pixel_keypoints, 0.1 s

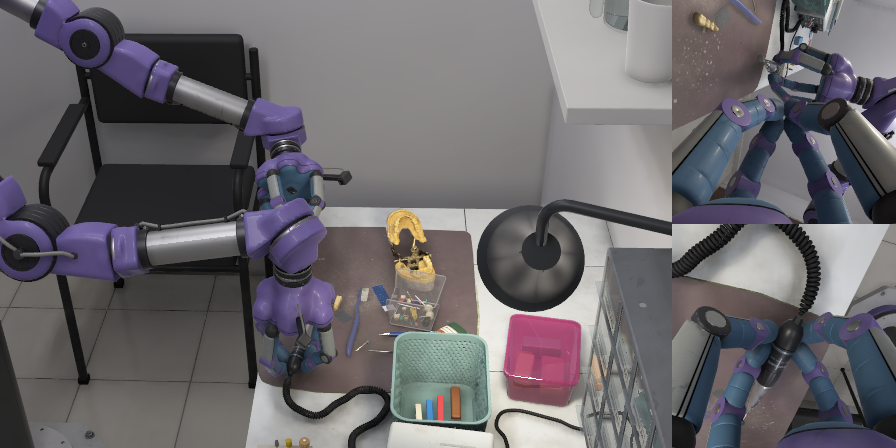R -66 224 1688, 0 80 60, -82 -35 46, 20, tips 0 -21 175, 25 9 177, 5 19 174, -14 -15 171. L -69 22 1826, 13 78 -61, 83 -42 -36, 5, tips 0 12 180, 12 0 179, 0 -12 180, -12 0 180. Camera 1186, -2 -82 -57

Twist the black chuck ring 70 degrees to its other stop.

R458631499465722496453713493t498522486i462481473m502468476r527523479 L454441500465514501456520499t500497499i498500499m500503499r502500499
